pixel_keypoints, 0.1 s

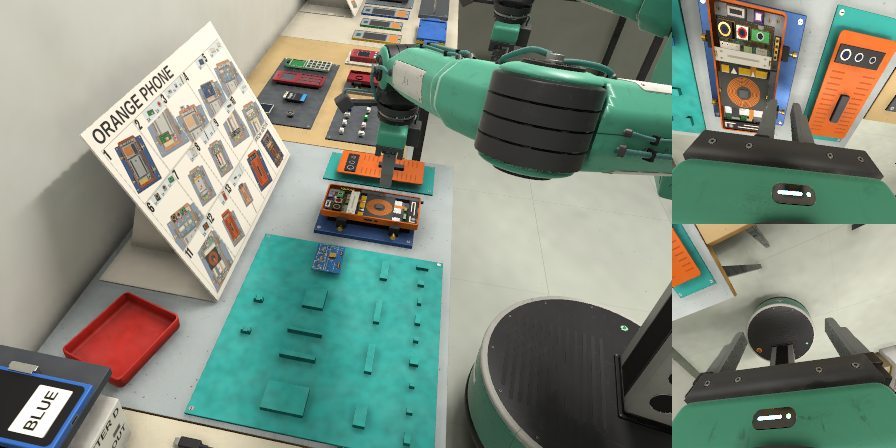R 328 -304 1087, -5 76 64, 34 -59 73, 110. L 93 -89 961, -6 76 65, 19 -63 75, 20. Base. Camera 1406, 6 -76 -64

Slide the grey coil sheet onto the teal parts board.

R671194500652300500659264500 L553358465547438467544457466 B500500500
